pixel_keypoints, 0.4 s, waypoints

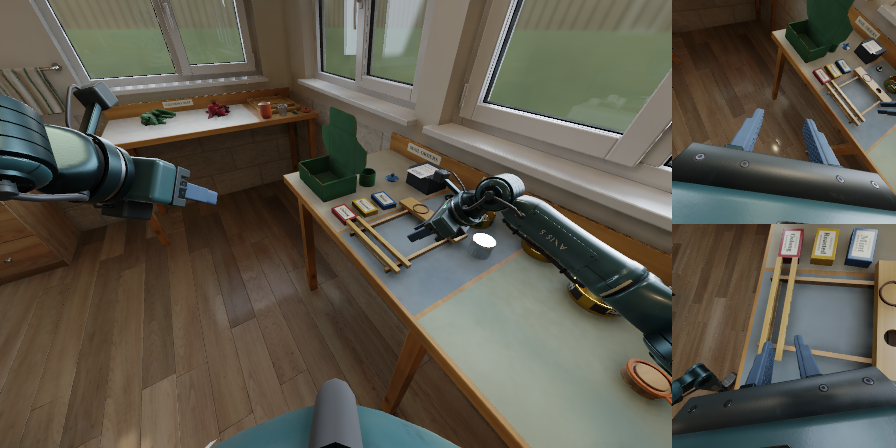R 201 22 611, -45 38 81, 64 -50 59, 29. L -230 -45 388, 13 7 99, 98 11 -14, 56. Base. Head 0 39. Camera 1317, 0 -78 -63

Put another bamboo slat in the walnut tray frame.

R573474608540502616555491602 L276426502 B500500500 E500500
